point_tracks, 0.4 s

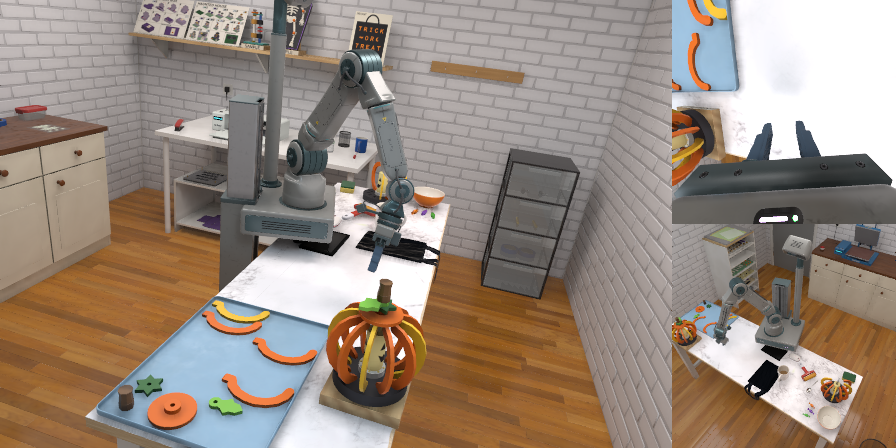R 104 119 1364, -32 94 7, 17 -1 98, 33. Base. Camera 738, 11 -92 -38
0: (386.4, 225.2, 1.355)
1: (371.2, 266.7, 1.338)
2: (373.0, 264.8, 1.390)
base: (0.000, 0.000, 0.000)

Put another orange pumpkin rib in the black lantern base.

0: (364.5, 239.9, 1.274)
1: (344.1, 282.5, 1.271)
2: (347.9, 278.0, 1.322)
